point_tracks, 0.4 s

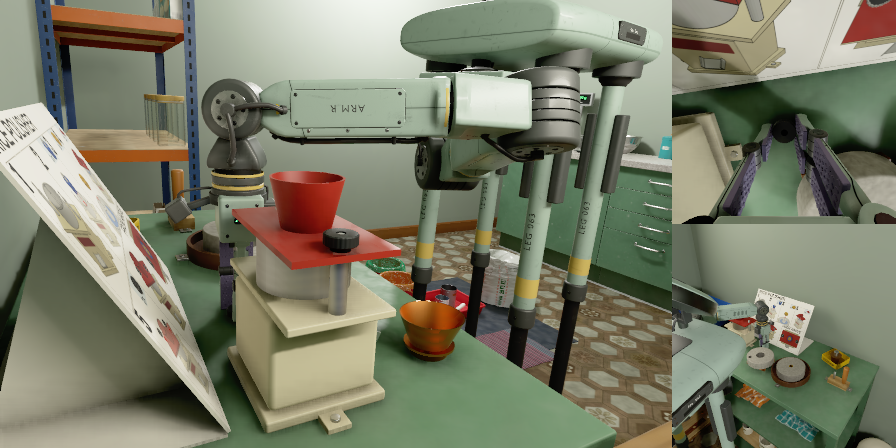R -128 101 601, -5 96 26, -31 -26 91, 28. Base. Camera 1135, 5 -96 -26
0: (237.3, 211.6, 0.570)
1: (239.9, 307.7, 0.579)
2: (235.9, 292.6, 0.623)
base: (0.000, 0.000, 0.000)

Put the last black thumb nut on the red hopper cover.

0: (236.9, 172.0, 0.557)
1: (241.1, 269.5, 0.571)
2: (233.9, 259.6, 0.604)
